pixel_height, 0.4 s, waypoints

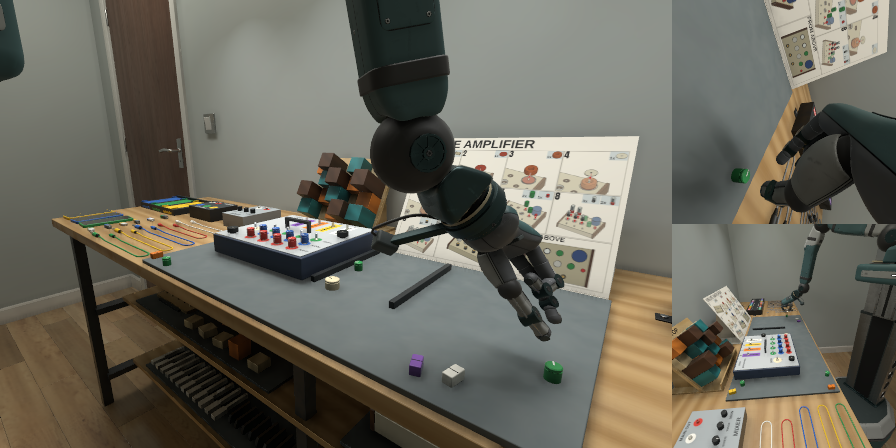R 223 190 346, 40 84 -36, 71 -3 70, 13, tips 15 27 124, 15 67 125, 7 44 74. Base. Camera 266, 0 23 97, 100 1 0

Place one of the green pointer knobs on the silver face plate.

R554332064499500499499t500501500i500500500m500500500 B500500500
